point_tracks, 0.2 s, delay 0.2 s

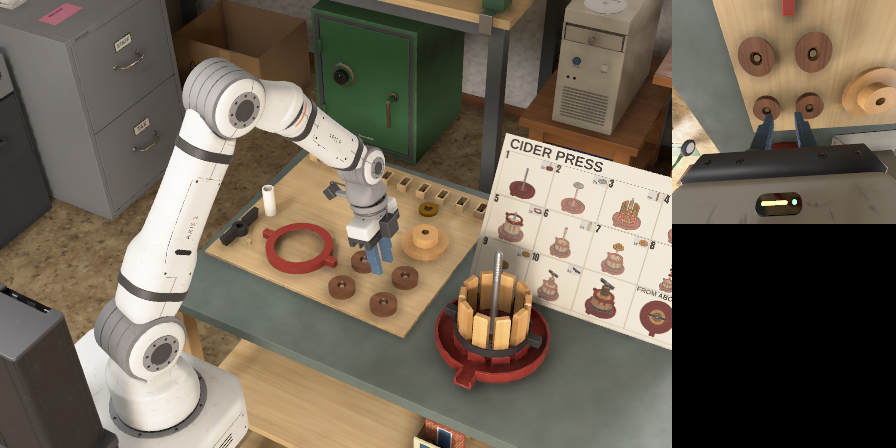R 88 73 1774, 20 80 56, 53 -57 63, 30. Base. Camera 1303, -5 -76 -65
0: (369.9, 210.3, 1.707)
1: (374.4, 268.7, 1.759)
2: (387.1, 253.3, 1.790)
base: (0.000, 0.000, 0.000)

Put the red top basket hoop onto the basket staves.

0: (326.6, 193.0, 1.757)
1: (328.5, 249.4, 1.813)
2: (342.0, 234.8, 1.844)
